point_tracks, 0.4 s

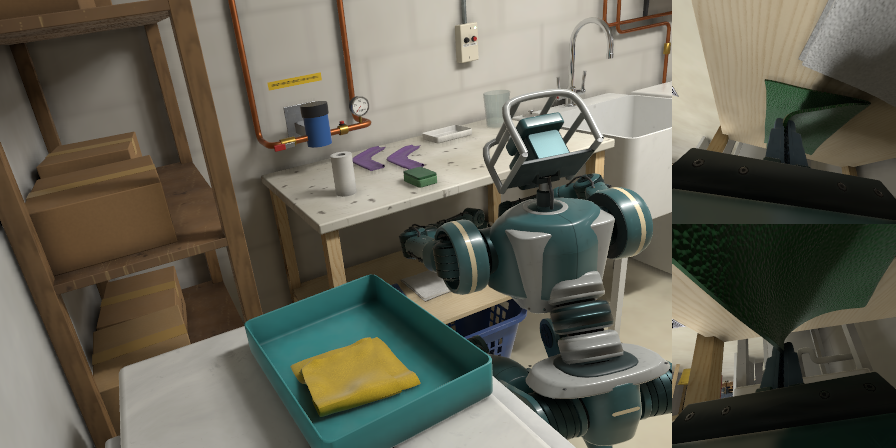R 758 49 1961, 72 44 54, -48 -25 84, 3. L 582 111 1876, 56 64 53, -50 -25 83, 3. Base. Camera 1390, -14 -92 -38
0: (519.4, 221.9, 1.896)
1: (538.7, 236.8, 1.951)
2: (533.7, 235.1, 1.971)
10: (482.6, 232.7, 1.813)
11: (493.9, 252.7, 1.886)
12: (498.7, 254.6, 1.867)
base: (0.000, 0.000, 0.000)

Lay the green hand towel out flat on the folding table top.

0: (519.3, 219.3, 1.871)
1: (538.7, 234.4, 1.927)
2: (533.2, 232.5, 1.948)
10: (481.9, 230.2, 1.787)
11: (493.5, 250.5, 1.860)
12: (497.7, 252.2, 1.844)
